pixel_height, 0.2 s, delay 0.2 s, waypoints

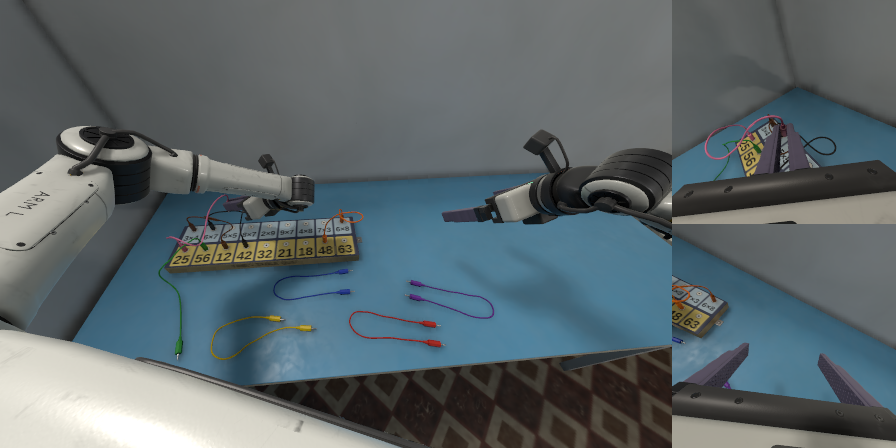R 322 360 381, -8 76 65, 93 -18 32, 128. L -298 437 467, -85 43 31, 40 15 90, 12. Base. Head 14 48. Camera 588, 0 74 67, 100 0 0

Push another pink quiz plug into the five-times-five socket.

R473205227 L230204146500500476488 B500500500
